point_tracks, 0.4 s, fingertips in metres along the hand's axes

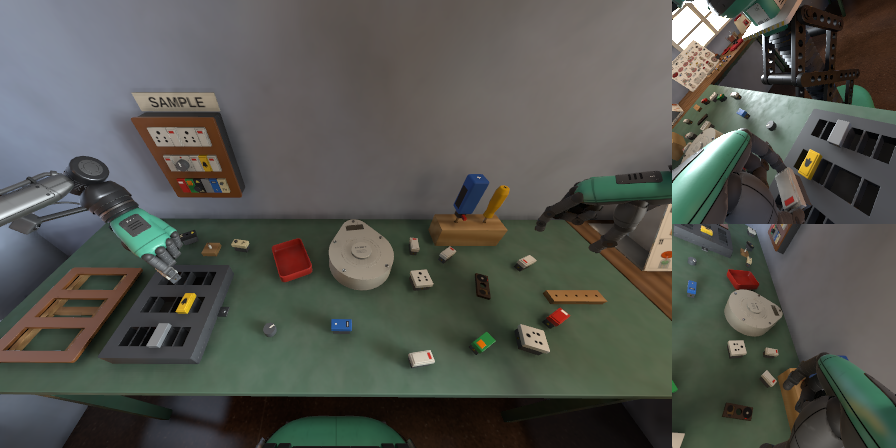R 423 20 408, 1 73 68, -77 -43 47, 43, tips 15 7 125, 15 87 125, 6 44 74, -10 40 66, -22 39 59. L -375 100 494, 1 72 69, -85 -36 38, 25, tips 14 -18 124, 15 -72 125, 6 -45 62, -10 -42 56, -22 -41 51. Base. Head 0 38. Camera 536, 0 -72 -70
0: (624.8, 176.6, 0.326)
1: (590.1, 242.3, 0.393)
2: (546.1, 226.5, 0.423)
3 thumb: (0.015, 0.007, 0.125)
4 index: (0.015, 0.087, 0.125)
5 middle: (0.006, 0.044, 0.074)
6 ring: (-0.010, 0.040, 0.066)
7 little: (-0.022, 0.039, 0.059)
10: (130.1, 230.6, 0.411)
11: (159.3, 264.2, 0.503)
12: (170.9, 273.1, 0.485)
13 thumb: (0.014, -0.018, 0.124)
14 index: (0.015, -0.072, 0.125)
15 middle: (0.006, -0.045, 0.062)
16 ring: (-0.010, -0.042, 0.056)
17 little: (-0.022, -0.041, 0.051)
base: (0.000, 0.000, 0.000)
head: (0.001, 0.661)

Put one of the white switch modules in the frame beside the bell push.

0: (624.9, 176.6, 0.326)
1: (590.2, 242.4, 0.393)
2: (546.1, 226.5, 0.423)
7 little: (-0.021, 0.039, 0.059)
10: (141.3, 242.8, 0.390)
11: (176.7, 274.8, 0.483)
12: (173.9, 286.7, 0.462)
13 thumb: (0.016, -0.041, 0.119)
14 index: (0.018, -0.050, 0.119)
16 ring: (-0.010, -0.043, 0.056)
17 little: (-0.021, -0.041, 0.052)
